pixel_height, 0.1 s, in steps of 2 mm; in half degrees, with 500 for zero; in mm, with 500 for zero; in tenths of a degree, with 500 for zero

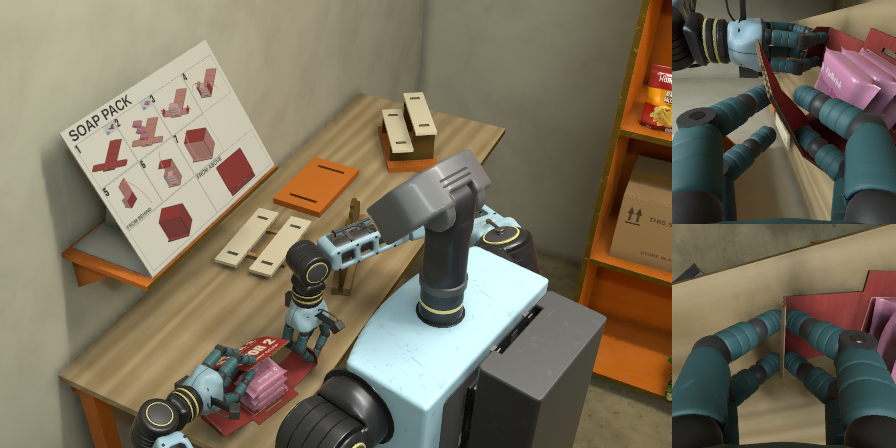R -69 1188 1147, -5 100 -5, -66 -7 -75, 0, tips 19 -6 130, 19 6 131, -19 5 130, -19 -8 128. L -180 1102 1030, 55 22 81, -7 97 -21, 13, tips 19 15 131, 19 -15 131, -19 -14 131, -19 17 132. Base. Camera 2021, 0 60 80, 100 1 0

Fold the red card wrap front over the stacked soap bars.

R305350417500500500500t500518490i500473483m500479487r500518490 L243372451520510533487t500500500i500505499m500500500r500490496 B500500500
